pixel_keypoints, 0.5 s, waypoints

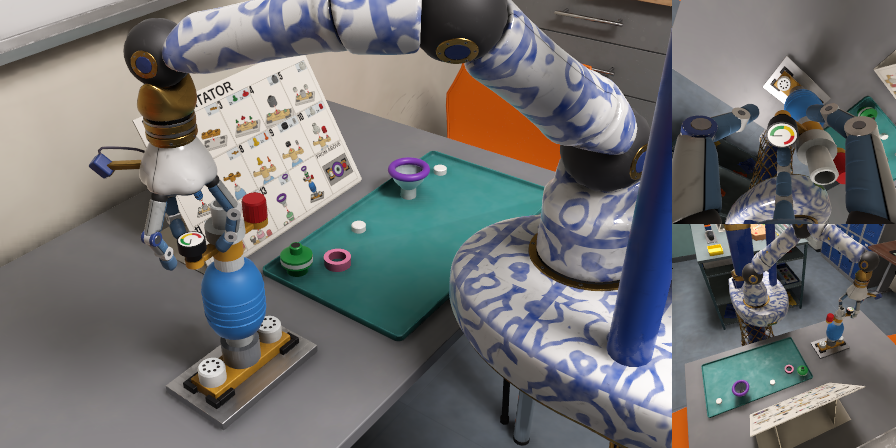R -185 23 1002, 3 84 55, 48 -49 72, 62, tips 0 -40 146, 33 19 147, -34 20 146. Base. Camera 833, -3 -83 -55

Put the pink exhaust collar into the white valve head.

R340396496331549493374494500t500496501i504503500m496503500 B500500500
